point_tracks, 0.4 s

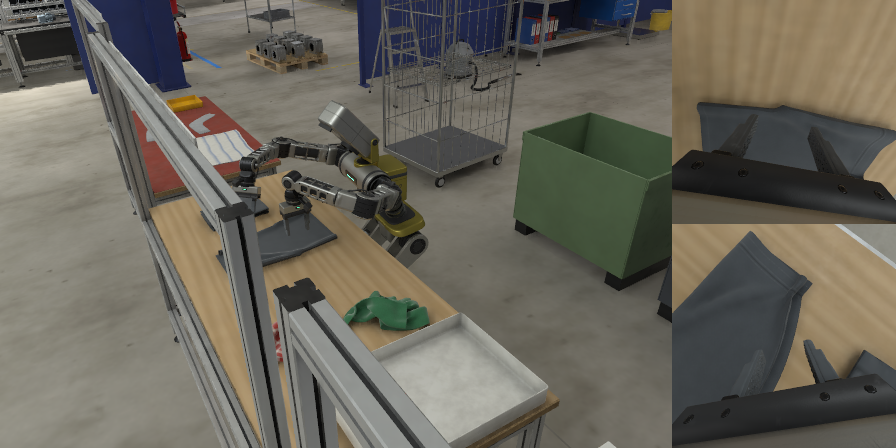R -378 -37 2182, -9 99 12, -98 -11 14, 54. L -148 20 2030, 6 86 51, -89 28 -37, 70. Base. Camera 1977, -6 -86 -51
0: (245.9, 185.0, 2.168)
1: (252.4, 214.9, 2.177)
2: (235.2, 213.0, 2.187)
10: (293.6, 200.8, 1.969)
11: (285.8, 231.5, 2.013)
12: (307.2, 225.0, 2.046)
base: (0.000, 0.000, 0.000)

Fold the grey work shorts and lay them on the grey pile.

0: (255.5, 184.6, 2.176)
1: (266.5, 212.6, 2.210)
2: (247.0, 213.1, 2.204)
10: (291.2, 203.8, 1.981)
11: (283.5, 234.3, 2.026)
12: (304.8, 227.7, 2.059)
